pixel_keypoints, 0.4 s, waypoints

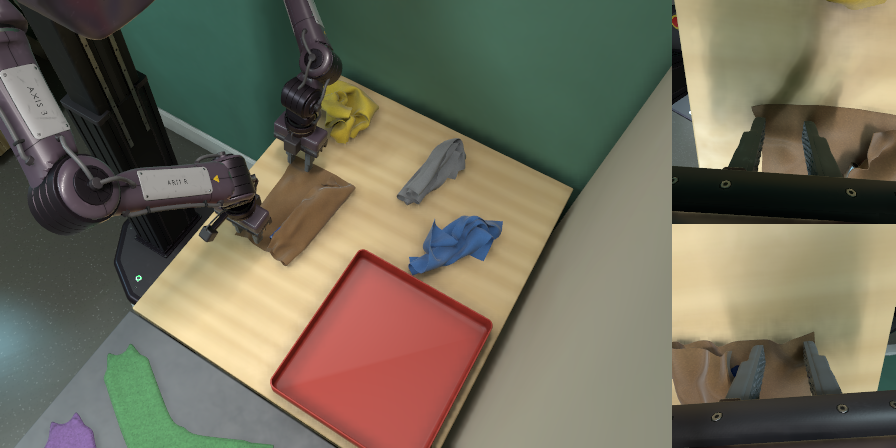R -187 18 1284, 2 43 90, -85 -48 24, 37. L -83 -144 1375, -7 53 85, 86 46 -22, 35. Base. Camera 1957, 2 -48 -88

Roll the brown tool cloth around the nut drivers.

R404475504422520504403505503 L464357504473415503453400504 B500500500
